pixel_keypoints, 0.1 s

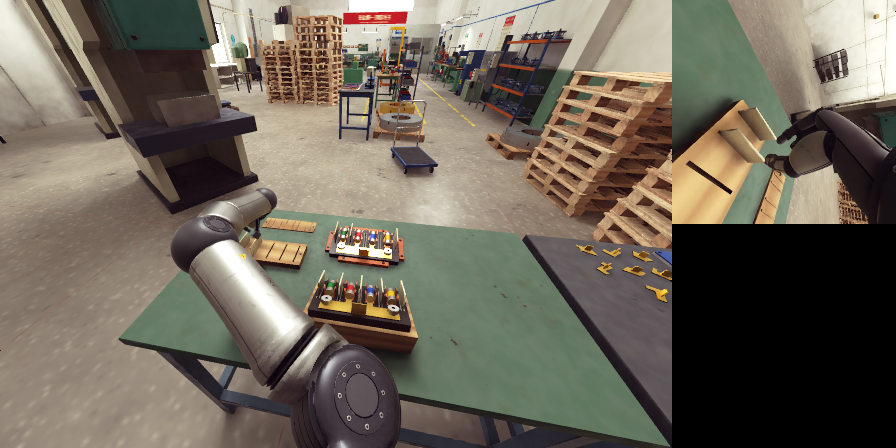R -289 24 776, 4 56 83, -96 -20 17, 10, tips 12 23 104, 13 55 105, 5 36 62, -9 34 56. Base. Head -80 38. Camera 1457, 0 -79 -62

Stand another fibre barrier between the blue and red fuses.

R404483512420514512414512509t500500500i500500500m500499500r500500500 B500500500
